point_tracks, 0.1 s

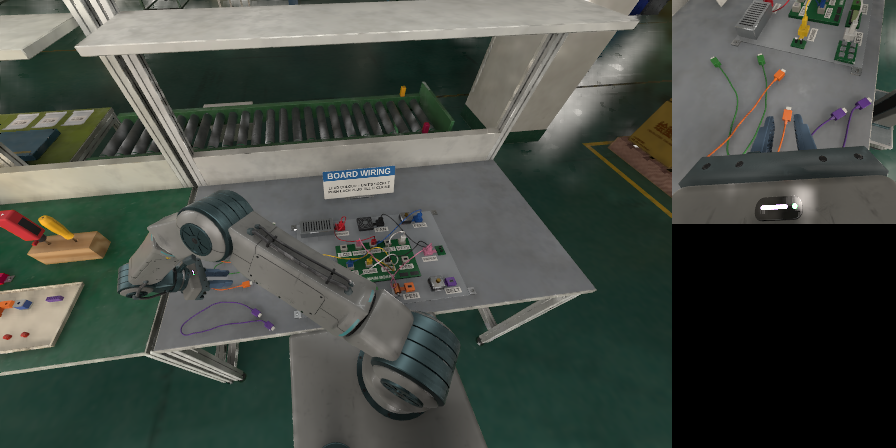R -334 165 779, 60 16 79, 52 67 -53, 27. Base. Camera 802, 0 -61 -79
0: (183.1, 277.5, 0.685)
1: (222.8, 271.3, 0.792)
2: (227.3, 283.5, 0.767)
base: (0.000, 0.000, 0.000)

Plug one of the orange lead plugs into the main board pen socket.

0: (182.5, 279.7, 0.714)
1: (224.4, 272.9, 0.811)
2: (227.1, 285.6, 0.784)
